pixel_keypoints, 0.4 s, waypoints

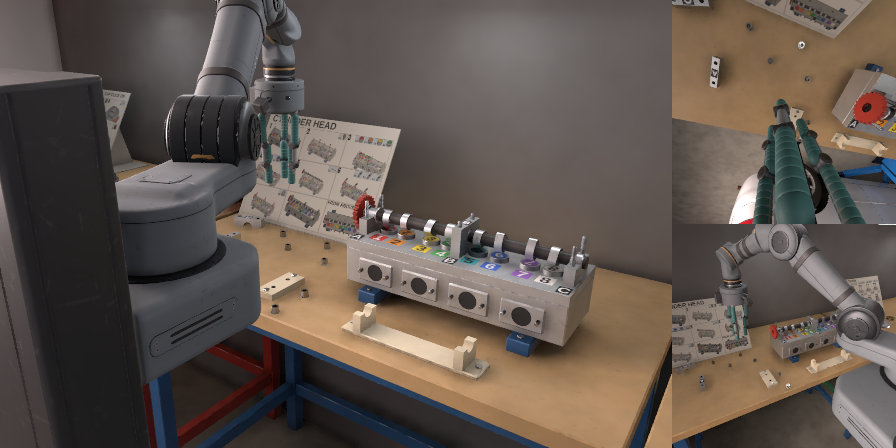R -116 -105 1267, -1 94 33, 92 -12 37, 40. Base. Camera 1359, 0 -94 -34

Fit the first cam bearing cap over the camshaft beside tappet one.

R417341528406424528432420528 B500500500
